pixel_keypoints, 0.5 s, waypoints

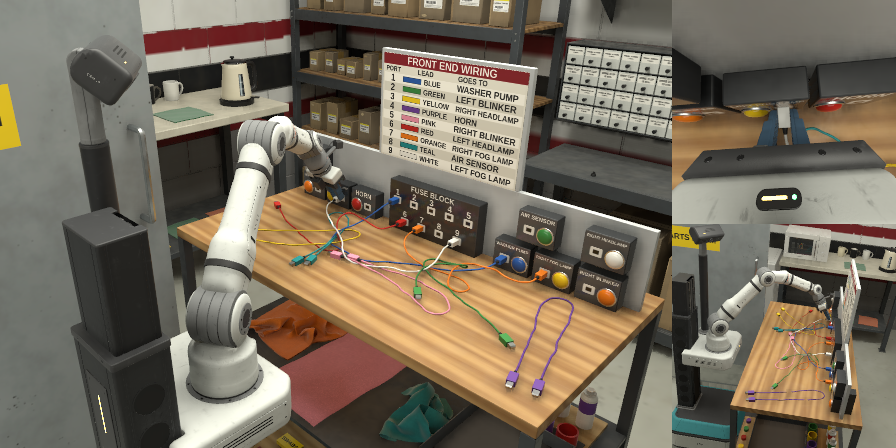R 5 -91 1905, 38 60 70, 71 30 -64, 17. Base. Camera 748, 0 -91 -41

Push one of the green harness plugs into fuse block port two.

R484416499494451501506458497 B500500500
